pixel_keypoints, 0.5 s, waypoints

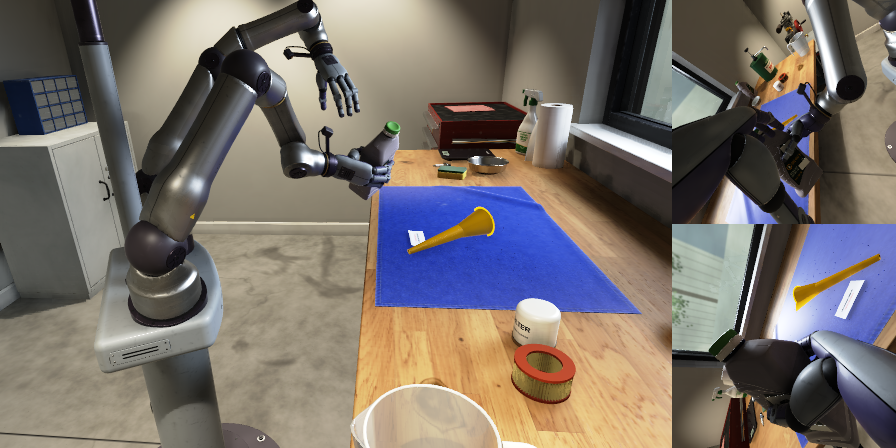R 114 -187 1226, 54 -42 73, 76 62 -20, 61, tips 14 17 137, 26 95 138, 5 96 138, -16 97 134. L -5 -322 1238, 14 89 43, -44 -33 83, 106, tips 16 19 132, 29 -122 133, 6 -123 134, -18 -123 130. Camera 470, -3 -92 -38

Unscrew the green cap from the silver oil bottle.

R499414527498399541521401542t510555477i497464493m500477496r500489500 L468256508478315511479328505t500500500i500500500r500501500
